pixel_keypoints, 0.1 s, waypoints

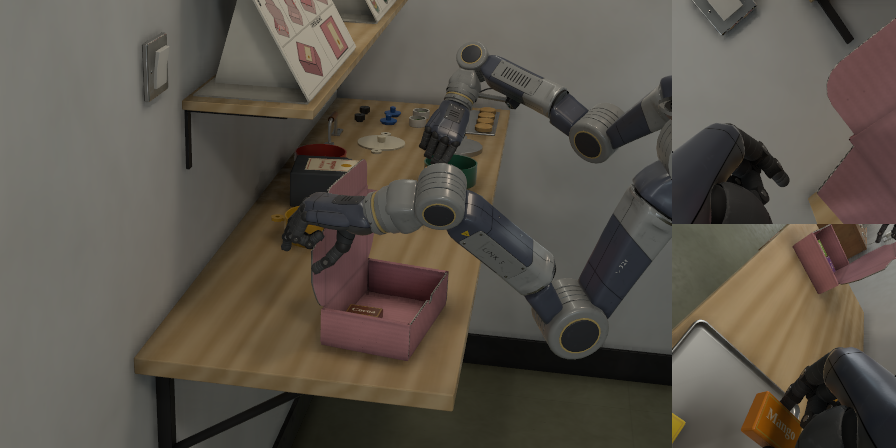R 205 -106 2254, -32 85 41, -21 36 -91, 18, tips 15 24 124, 15 71 125, 7 44 70, -10 40 62, -21 39 56. L -47 43 1606, -49 73 48, 80 59 -10, 23, tips 15 -20 124, 15 -73 126, 7 -43 74, -10 -40 66, -21 -39 59. Base. Camera 799, 2 -93 -36

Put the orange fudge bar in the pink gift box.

R623358462600438460599443465t501515496i502485496m500500496r500500496l500500497 L507451499480558499454530500t500500500i500500500m500500500r500500501l500500500 B500500500
